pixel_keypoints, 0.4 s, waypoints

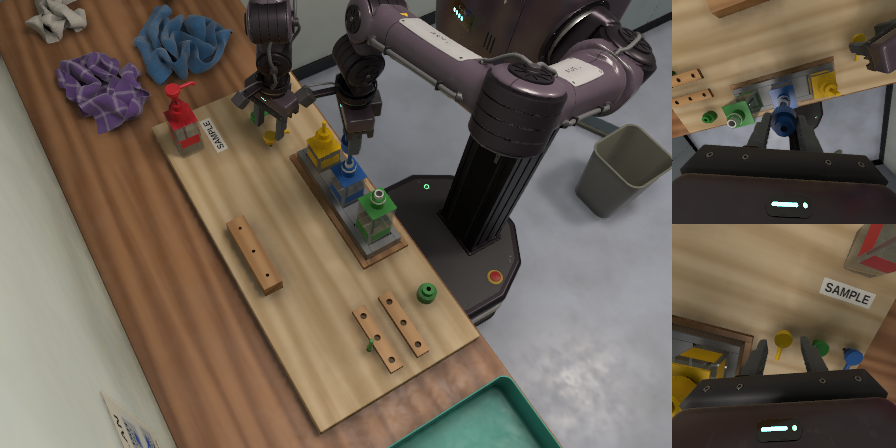R -145 -211 1329, -13 52 84, -78 -58 23, 47. L 28 -157 1129, -3 48 88, -18 -87 46, 36. Base. Camera 1168, 3 -48 -88

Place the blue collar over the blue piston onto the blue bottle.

R436296500 L518321517511366514516398517 B500500500
